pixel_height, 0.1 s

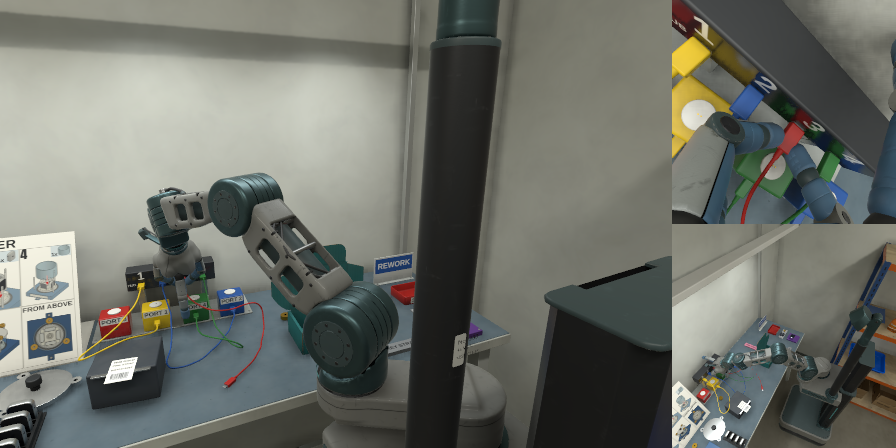R -407 432 959, -18 81 56, 93 -3 35, 8, tips 0 -13 156, 113 0 146, 0 14 157, -97 0 156. Base. Camera 543, 0 27 96, 100 0 0

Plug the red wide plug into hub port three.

R181279112503500495492t500531478i500500500m500451452r500500500 B500500500
